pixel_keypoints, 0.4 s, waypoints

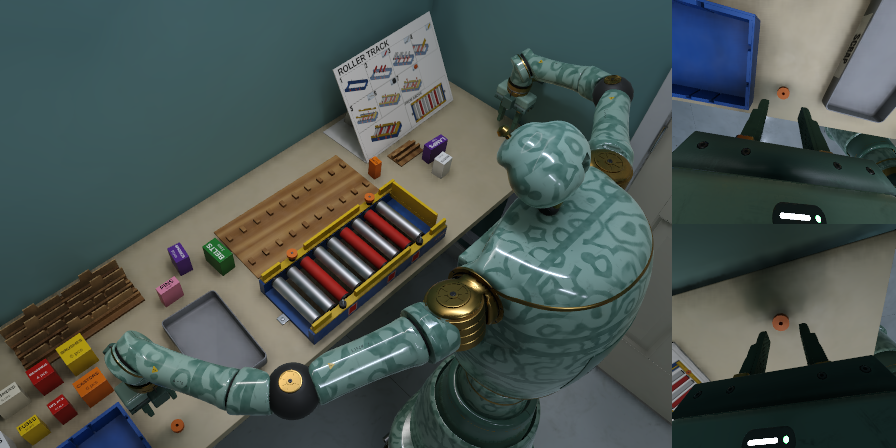R 532 -319 1818, -2 62 79, 67 59 -44, 42. L -355 359 1185, -1 61 79, 74 -53 42, 42. Base. Camera 2134, 1 -62 -79

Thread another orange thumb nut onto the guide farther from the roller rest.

R677303506660341506676356506 L310727500338748500312778500 B500500500
